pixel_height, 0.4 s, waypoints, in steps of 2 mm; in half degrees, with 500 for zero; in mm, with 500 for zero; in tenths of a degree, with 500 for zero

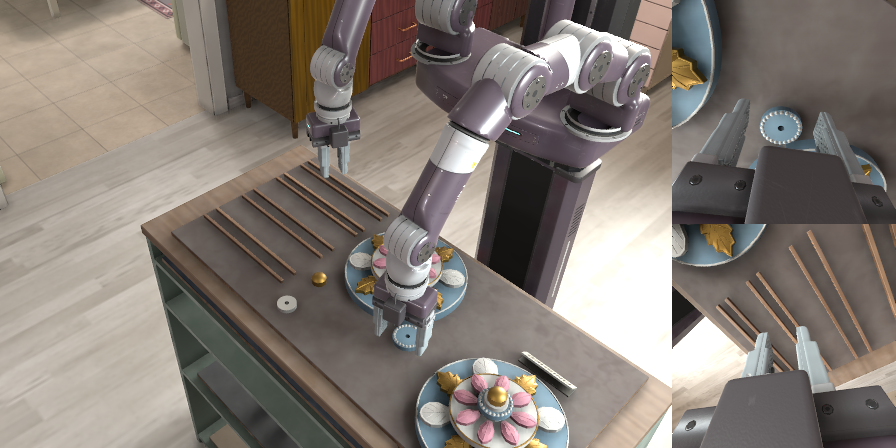R -5 799 1085, 0 100 1, -95 1 -30, 27. L 113 909 743, 0 100 -1, -84 0 55, 69. Base. Camera 1834, 0 66 75, 100 0 0

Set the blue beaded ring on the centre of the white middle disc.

R332166518 L407326458501500500500 B500500500
